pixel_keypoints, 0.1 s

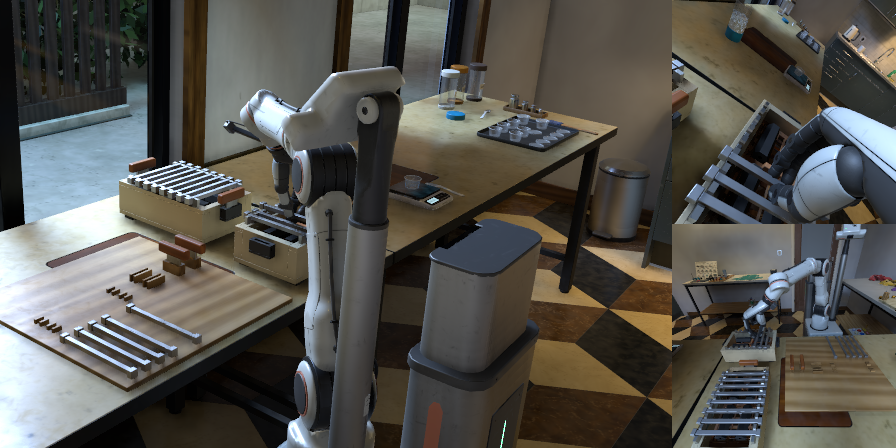R -97 -32 2012, -5 92 39, 60 -28 75, 5, tips 21 52 176, 34 78 178, 10 79 178, -14 61 79, -31 59 72. Base. Camera 867, 8 -92 -38

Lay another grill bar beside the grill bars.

R459407501455482502460480500t502517494i498492497m499493497r499500500l501499501 B500500500
